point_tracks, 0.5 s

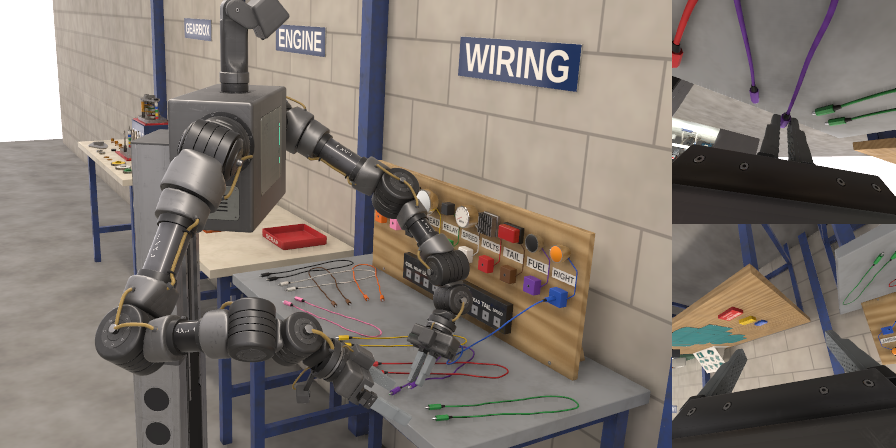R 100 298 1281, 80 53 27, -14 -27 95, 110. L 186 359 1743, -44 86 -26, 75 20 -63, 12. Base. Camera 865, 3 -96 -27
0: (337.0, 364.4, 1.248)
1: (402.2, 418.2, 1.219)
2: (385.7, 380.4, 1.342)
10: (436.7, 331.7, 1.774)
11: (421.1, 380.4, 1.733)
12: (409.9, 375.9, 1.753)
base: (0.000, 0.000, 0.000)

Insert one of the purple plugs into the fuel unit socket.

0: (337.0, 364.1, 1.248)
1: (402.1, 417.9, 1.219)
2: (385.7, 380.2, 1.343)
10: (438.0, 307.8, 1.801)
11: (431.8, 356.8, 1.754)
12: (423.5, 355.2, 1.761)
